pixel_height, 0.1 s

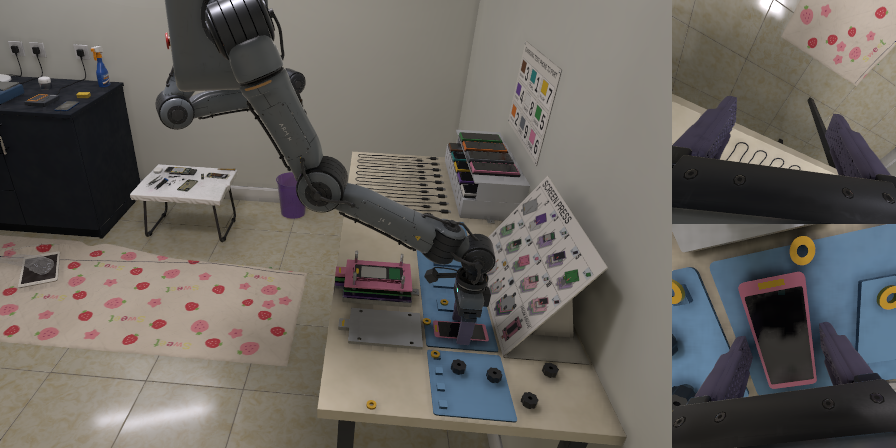R 322 806 884, 0 100 0, 8 0 100, 72. L -123 634 1553, 0 100 0, -27 0 96, 94. Base. Camera 828, 2 52 86, 100 -3 0

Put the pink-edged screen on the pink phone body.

R460326023500500500479 B500500500
